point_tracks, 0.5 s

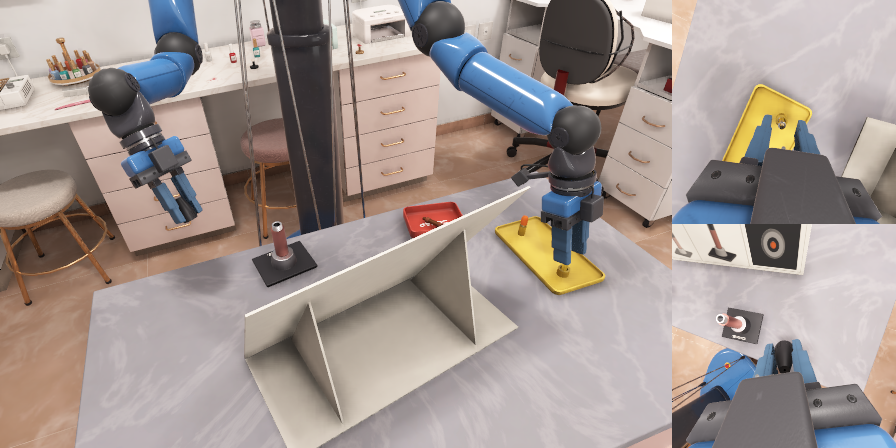R -263 -22 788, 43 86 28, -66 51 -56, 25. L 417 48 799, 21 87 44, -83 40 -40, 34. Base. Camera 630, -7 -78 -62
0: (148.2, 148.9, 0.755)
1: (195.8, 204.6, 0.801)
2: (174.4, 217.0, 0.776)
10: (570.6, 189.0, 0.747)
11: (559.4, 256.5, 0.789)
12: (578.2, 243.7, 0.810)
base: (0.000, 0.000, 0.000)

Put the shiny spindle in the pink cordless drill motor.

0: (148.2, 148.8, 0.755)
1: (190.0, 207.9, 0.794)
2: (180.3, 213.5, 0.782)
10: (567.9, 196.0, 0.757)
11: (557.0, 262.3, 0.799)
12: (575.6, 249.5, 0.821)
